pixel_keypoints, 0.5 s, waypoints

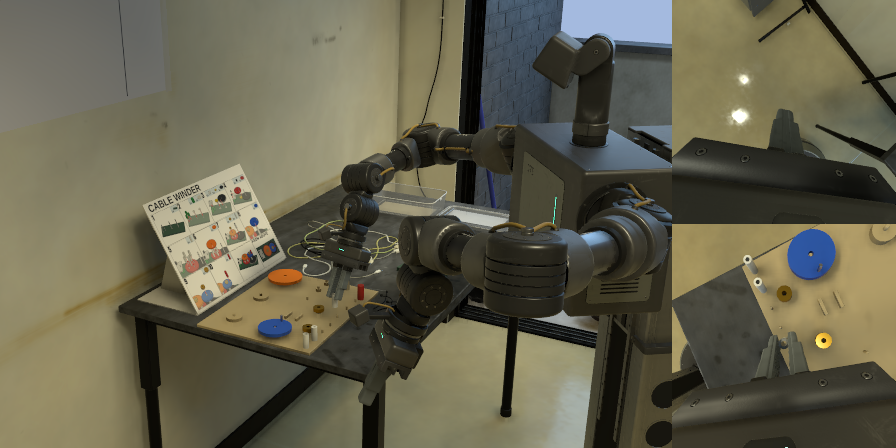R -3 167 2008, -28 96 0, -77 -23 60, 13. L 50 277 1354, -42 87 26, -12 -34 93, 0. Base. Camera 925, 0 -94 -34

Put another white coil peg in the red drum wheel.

R553467562536532570533529568 L562661500 B500500500
